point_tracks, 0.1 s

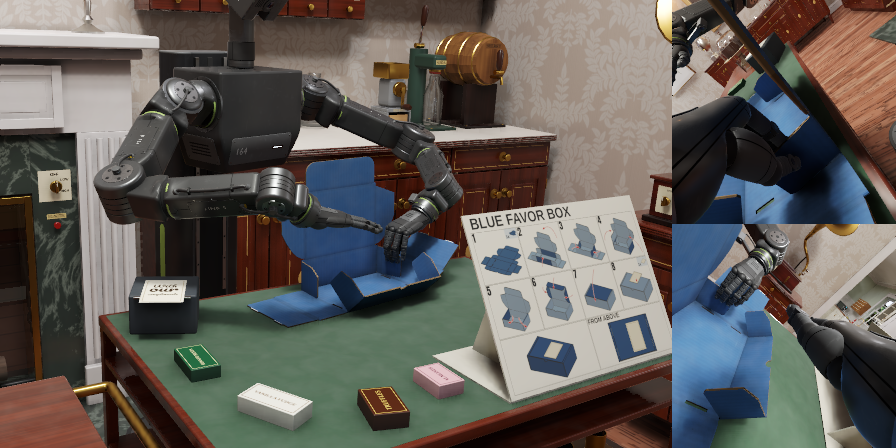R 9 53 1458, 25 87 42, 82 -42 39, 23, tips 47 87 62, 22 119 84, 4 127 87, -15 120 83, -34 102 73. L 127 75 1718, -24 96 15, 75 9 66, 0, tips 15 -35 104, 18 -45 106, 5 -43 105, -10 -41 102, -23 -40 92. Base. Camera 556, 4 -97 -26
0: (323.9, 195.4, 1.407)
1: (330.4, 255.4, 1.450)
2: (348.6, 245.6, 1.467)
3: (0.047, 0.087, 0.062)
4: (0.022, 0.119, 0.084)
5: (0.004, 0.127, 0.087)
6: (-0.015, 0.120, 0.083)
7: (-0.034, 0.102, 0.073)
10: (404.1, 205.3, 1.699)
11: (393.6, 256.2, 1.724)
12: (387.5, 255.7, 1.711)
13: (0.015, -0.035, 0.104)
14: (0.018, -0.045, 0.106)
15: (0.005, -0.043, 0.105)
16: (-0.010, -0.041, 0.102)
17: (-0.023, -0.040, 0.092)
base: (0.000, 0.000, 0.000)

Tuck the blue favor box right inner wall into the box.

0: (326.7, 205.1, 1.399)
1: (327.6, 259.3, 1.464)
2: (346.8, 249.5, 1.478)
4: (0.022, 0.121, 0.080)
5: (0.004, 0.129, 0.086)
6: (-0.015, 0.121, 0.082)
7: (-0.034, 0.103, 0.071)
10: (403.9, 206.4, 1.701)
11: (393.7, 257.3, 1.725)
12: (387.4, 256.9, 1.712)
13: (0.014, -0.060, 0.091)
14: (0.016, -0.025, 0.096)
15: (0.004, -0.035, 0.100)
16: (-0.009, -0.034, 0.099)
